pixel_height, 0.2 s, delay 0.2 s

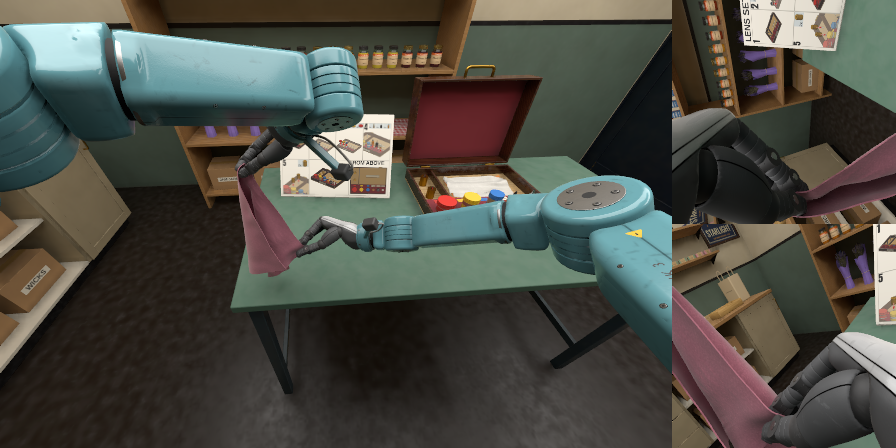R -80 427 390, -84 37 -39, -42 1 91, 0, tips 13 39 125, 19 51 126, 4 49 125. L -155 228 395, -77 63 -12, 9 -8 -99, 0, tips 15 -41 125, 23 -48 125, 5 -47 126. Base. Head -5 42. Camera 594, 0 67 74, 100 0 0

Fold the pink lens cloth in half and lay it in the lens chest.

R305245179503520492500t504523490i501483493m501495497 L244167369501500493500t502480492i496512495m500506497 B500500500 E501500
